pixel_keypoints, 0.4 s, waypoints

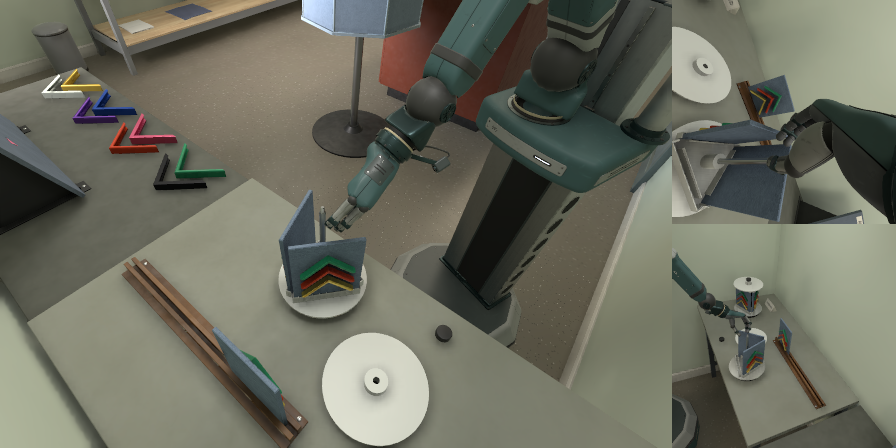R 12 -13 624, -48 48 74, -44 60 -67, 28, tips 15 25 124, 21 68 125, 4 68 125. Base. Camera 706, 3 -66 -75

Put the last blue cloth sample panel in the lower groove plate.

R473496255461557295442583291t500500500i500500500m500500500 B500500500
